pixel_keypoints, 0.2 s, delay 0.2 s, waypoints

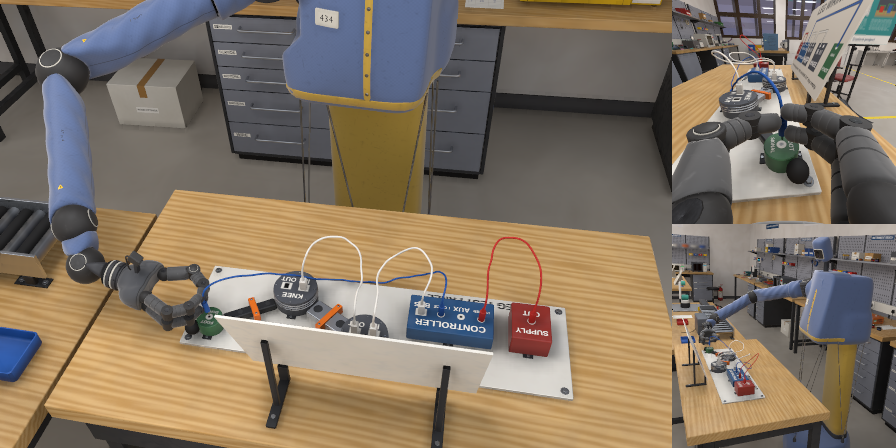R -269 159 1228, 95 28 -13, -29 69 -66, 1, tips 0 -15 160, 15 5 160, -15 12 161. Base. Camera 1028, -5 -73 -68

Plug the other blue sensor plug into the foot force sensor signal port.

R315593502371617503368624506t500515491i500491495m500486492 B500500500
